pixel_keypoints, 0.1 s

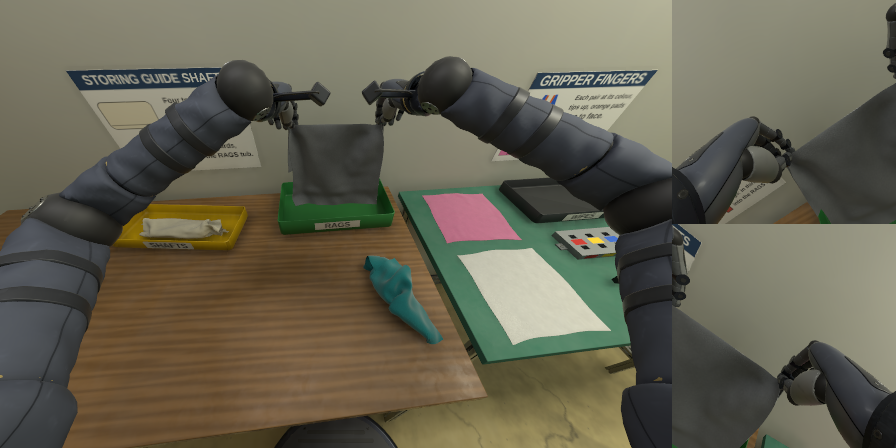R 108 -245 543, -11 28 95, -14 -95 27, 0, tips 17 54 119, 17 59 127, 4 50 124, -13 48 122, -27 50 109. L -108 -232 529, 2 28 96, 2 96 -28, 0, tips 19 -50 120, 26 -59 127, 4 -48 122, -13 -49 121, -27 -51 109. Base. Head 0 44. Camera 1366, 0 -72 -70

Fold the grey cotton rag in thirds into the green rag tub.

R560283527543353522541343521t503517490i502477490m500495497r500500500l500500500 L440286524453357519454346519t500481489i494522491m501502499r500500500l500500500 B500500500 E500500
